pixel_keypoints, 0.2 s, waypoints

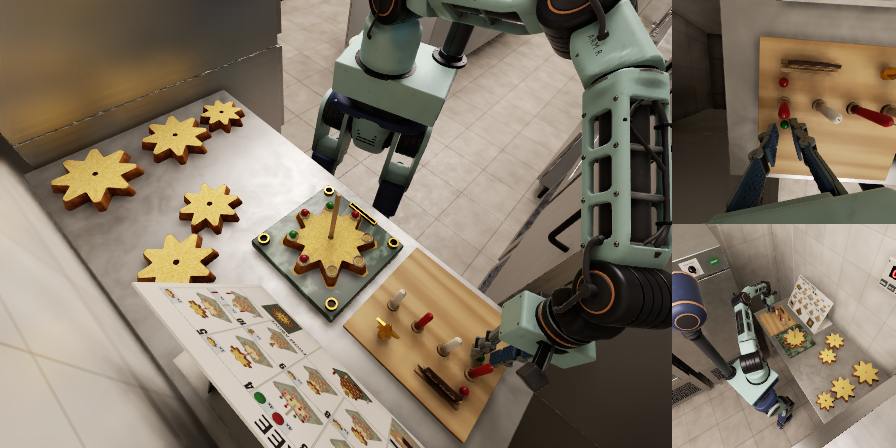R 272 231 561, -11 56 82, -91 -39 14, 23. Base. Camera 608, 11 -55 -82

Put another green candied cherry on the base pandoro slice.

R688667516659701513637686513 B500500500
